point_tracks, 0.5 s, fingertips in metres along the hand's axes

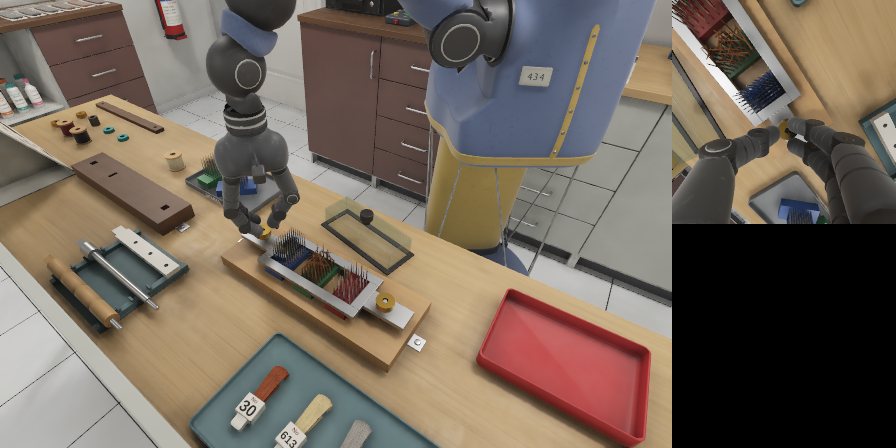R -129 -7 655, 1 76 65, -97 17 -18, 8, tips 0 -16 177, 15 14 178, -15 15 178. Base. Camera 512, -1 -75 -66
0: (252.4, 160.6, 0.577)
1: (270.7, 217.6, 0.658)
2: (254.7, 220.3, 0.652)
3 thumb: (0.000, -0.016, 0.177)
4 index: (0.015, 0.014, 0.178)
5 middle: (-0.015, 0.015, 0.178)
base: (0.000, 0.000, 0.000)

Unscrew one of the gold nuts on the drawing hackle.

0: (250.6, 159.8, 0.573)
1: (280.5, 216.4, 0.655)
2: (243.6, 220.2, 0.649)
3 thumb: (0.000, -0.029, 0.177)
4 index: (0.015, 0.036, 0.179)
5 middle: (-0.015, 0.038, 0.179)
